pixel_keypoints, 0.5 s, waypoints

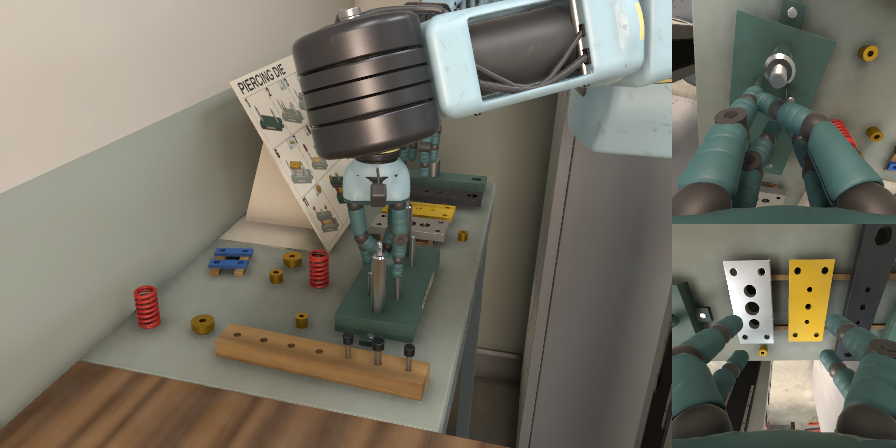R 138 -105 1078, 1 91 40, 29 -39 87, 69, tips 19 -43 131, 19 43 131, -19 43 131, -19 -43 131. L 52 41 839, 2 92 39, -100 0 4, 0, tips 19 -17 126, 19 -26 141, -19 -10 139, -19 10 140. Base. Camera 1273, -1 -92 -40

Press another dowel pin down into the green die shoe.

R583299500575419498585393502t500500499i500500500m500500500r500500500 L543412496533543498548543498t500488491i500519496m500500500r500501499 B500500500
